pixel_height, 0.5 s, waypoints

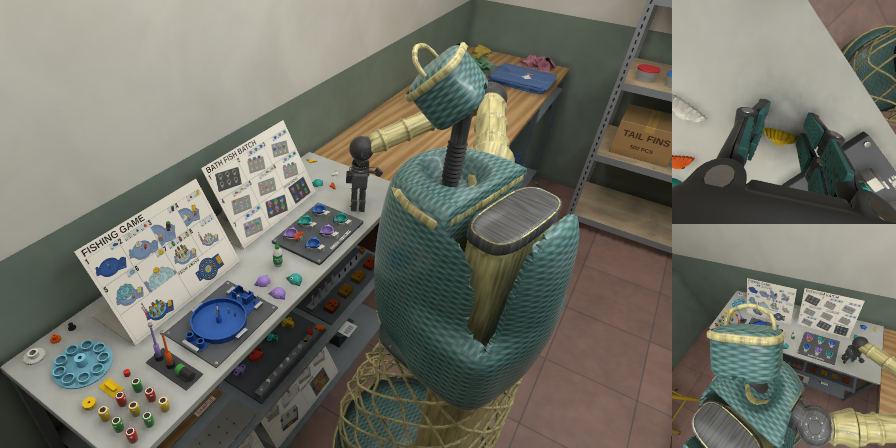R 116 1120 1582, 0 100 0, -3 0 -100, 47. Camera 1137, 2 61 79, 100 -3 0

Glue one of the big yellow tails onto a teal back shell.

R357197040500500500493
